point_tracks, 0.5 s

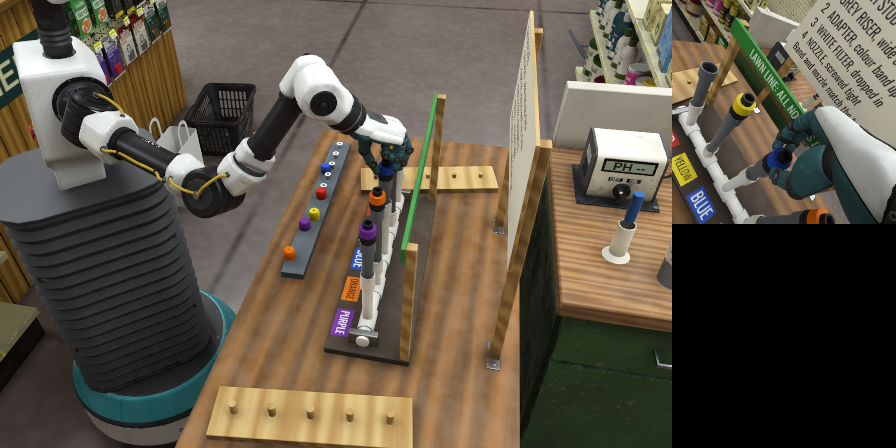R 93 -110 1093, 13 73 67, 95 -29 12, 19, tips 15 29 124, 26 63 125, 7 64 125, -10 43 56, -22 41 51. Base. Camera 906, -3 -76 -65
0: (379.2, 110.1, 1.012)
1: (374.7, 167.6, 1.090)
2: (394.1, 161.9, 1.095)
3: (0.015, 0.029, 0.124)
4: (0.026, 0.063, 0.125)
5: (0.007, 0.064, 0.125)
6: (-0.010, 0.043, 0.056)
7: (-0.022, 0.041, 0.051)
base: (0.000, 0.000, 0.000)

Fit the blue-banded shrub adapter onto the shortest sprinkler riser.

0: (379.4, 108.6, 1.011)
1: (373.6, 166.7, 1.089)
2: (395.6, 160.2, 1.094)
3: (0.015, 0.026, 0.124)
4: (0.026, 0.066, 0.126)
5: (0.007, 0.067, 0.125)
7: (-0.021, 0.041, 0.051)
